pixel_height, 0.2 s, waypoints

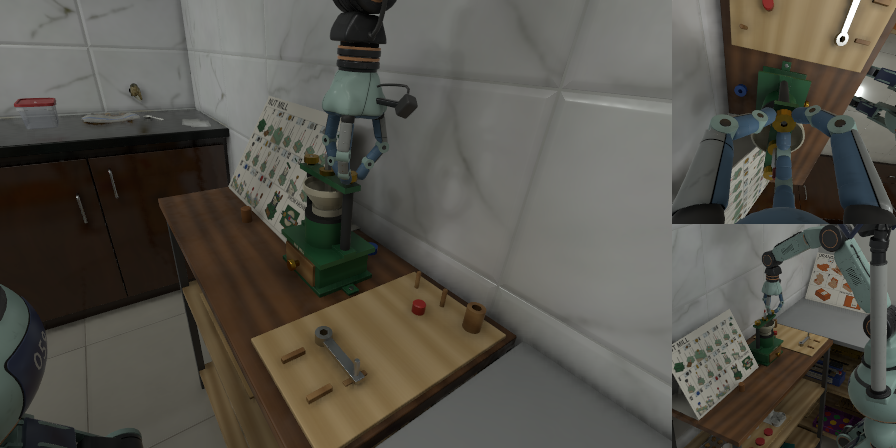R 28 172 527, -2 100 3, -97 -1 -26, 22, tips 0 -19 146, 17 10 146, -17 9 146. Base. Camera 394, 2 45 89, 100 -4 0

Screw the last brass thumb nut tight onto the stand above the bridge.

R348170221500500500485t500508496i490494495m511494495
